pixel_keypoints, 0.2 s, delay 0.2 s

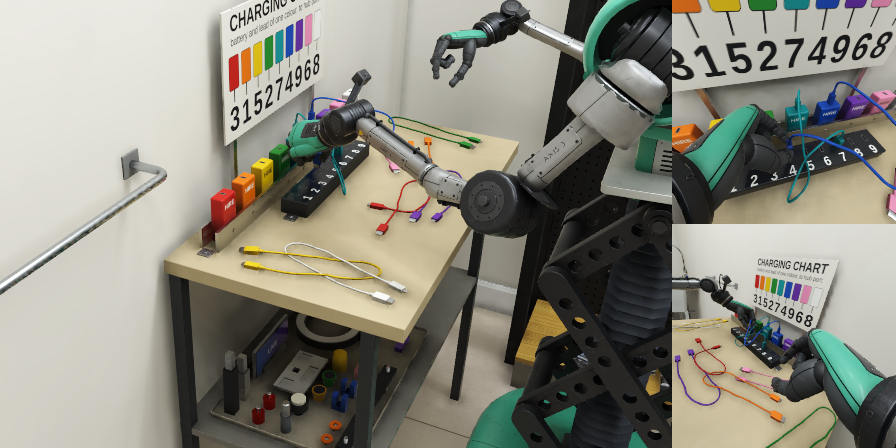R 239 -321 1746, -34 94 -8, -89 -35 -30, 14, tips 15 27 124, 15 67 126, 6 44 74, -10 40 66, -22 39 60. L -38 -137 1578, 14 43 89, 94 24 -26, 3, tips 13 -35 124, 17 -60 126, 7 -45 62, -10 -43 56, -22 -42 50. Base. Camera 744, 4 -87 -50

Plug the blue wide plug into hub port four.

R625205500t500500500i500500499m500500501r500500499l500500500 L470350501484398501477396500t503485495i502515495m500500500r500500500l500500500 B500500500
